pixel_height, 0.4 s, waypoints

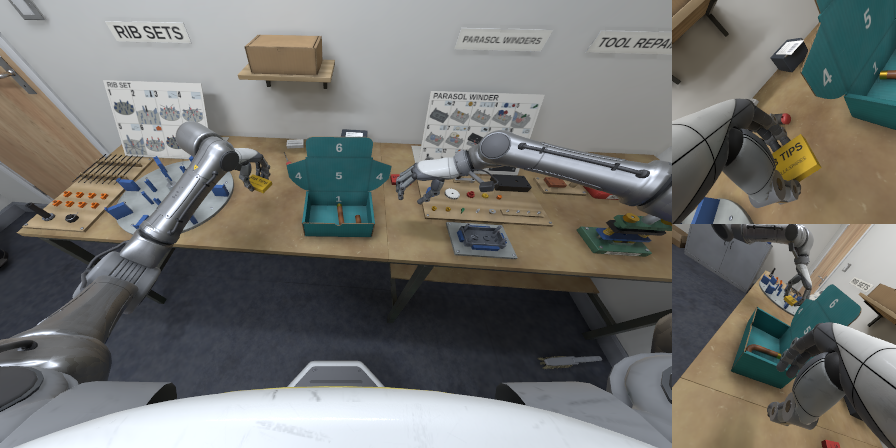R 226 477 476, -20 98 5, -94 -21 27, 43, tips 14 21 134, 25 80 135, 6 81 135, -12 81 131. L -259 500 572, 0 100 1, -45 1 -89, 45, tips 13 -19 134, 25 -81 135, 7 -81 135, -11 -81 131. Base. Head 0 52. Camera 621, 0 79 62, 100 0 0

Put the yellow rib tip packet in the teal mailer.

R411197144500500500501t499500500i500500500m500500500r500500500 L278196121498476499485t501489499i499506499m500502499r500501500
